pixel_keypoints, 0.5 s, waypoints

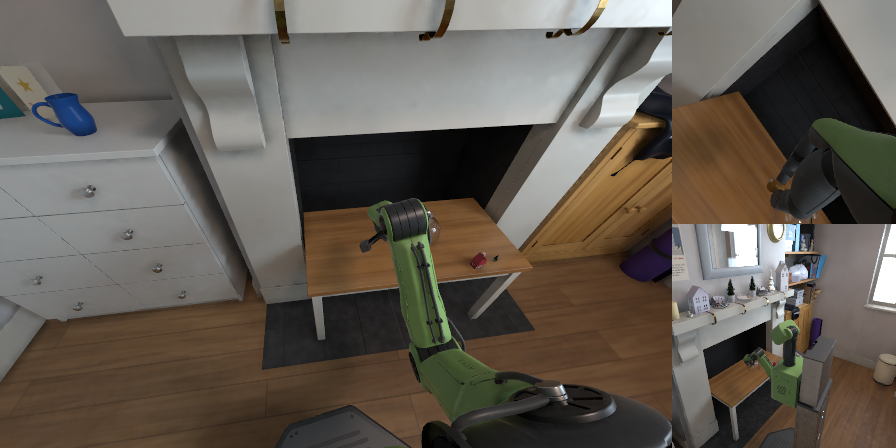R 127 26 648, 27 54 80, -31 -74 60, 2, tips 14 34 124, 16 57 126, 6 44 68, -10 42 60. Base. Head -14 45. Camera 739, 0 -71 -70

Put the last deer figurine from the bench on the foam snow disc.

R543446430549494444547489437t501506498i501494498m500500500r500500500 B500500501 E500499
